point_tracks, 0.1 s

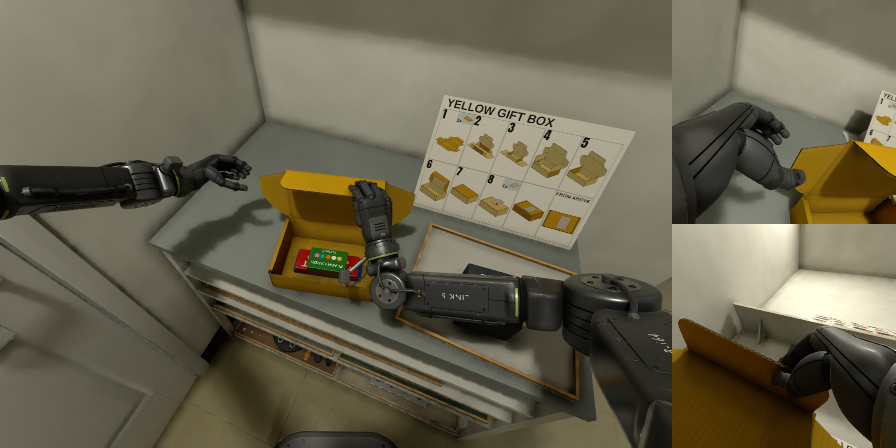R 37 -65 604, -29 -64 71, -1 -74 -67, 0, tips 14 36 103, 18 45 106, 5 45 105, -11 44 103, -23 43 93. L -202 -101 668, 86 27 42, 6 78 -63, 43, tips 13 -11 105, 18 -68 105, 3 -67 105, -10 -67 102, -23 -70 92. Base. Camera 1420, 0 -63 -78
0: (377.1, 229.5, 0.518)
1: (353.4, 194.1, 0.610)
2: (353.6, 185.9, 0.597)
3: (0.014, 0.036, 0.103)
4: (0.018, 0.045, 0.106)
5: (0.005, 0.045, 0.105)
6: (-0.011, 0.044, 0.103)
7: (-0.023, 0.043, 0.093)
10: (184.4, 156.9, 0.617)
11: (241.0, 187.1, 0.648)
12: (244.8, 167.4, 0.688)
13: (0.013, -0.011, 0.105)
14: (0.018, -0.068, 0.105)
15: (0.003, -0.067, 0.105)
16: (-0.010, -0.067, 0.102)
17: (-0.023, -0.070, 0.092)
base: (0.000, 0.000, 0.000)

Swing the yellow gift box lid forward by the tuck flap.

0: (377.2, 229.3, 0.518)
1: (353.5, 194.0, 0.610)
2: (353.7, 185.8, 0.597)
3: (0.020, 0.074, 0.074)
4: (0.016, 0.021, 0.092)
5: (0.005, 0.032, 0.098)
6: (-0.009, 0.035, 0.099)
7: (-0.022, 0.039, 0.091)
10: (184.6, 156.9, 0.618)
11: (241.2, 187.0, 0.649)
12: (244.9, 167.4, 0.688)
14: (0.018, -0.067, 0.105)
16: (-0.010, -0.068, 0.102)
